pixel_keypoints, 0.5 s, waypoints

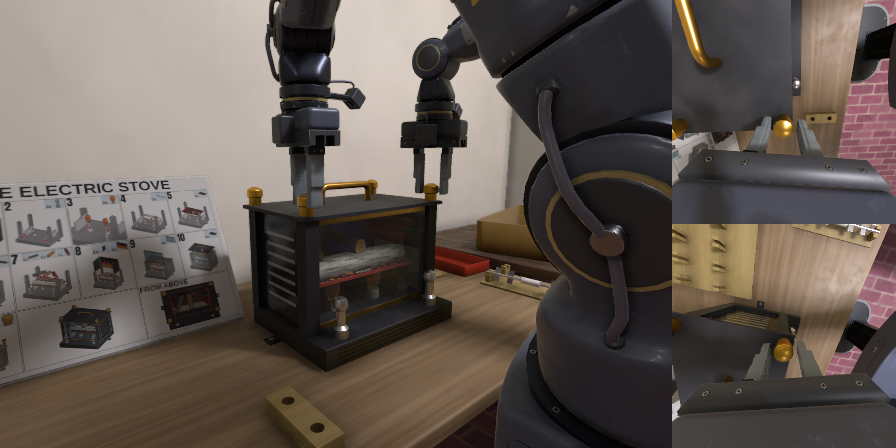R 180 -69 737, 1 98 18, 82 10 -56, 36. L -41 -37 564, 1 98 18, 51 15 -85, 36. Base. Camera 311, -1 -98 -18

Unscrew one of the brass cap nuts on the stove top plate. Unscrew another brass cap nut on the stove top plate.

R596346500593443491594445507 L469333501466462528474460474 B500500500
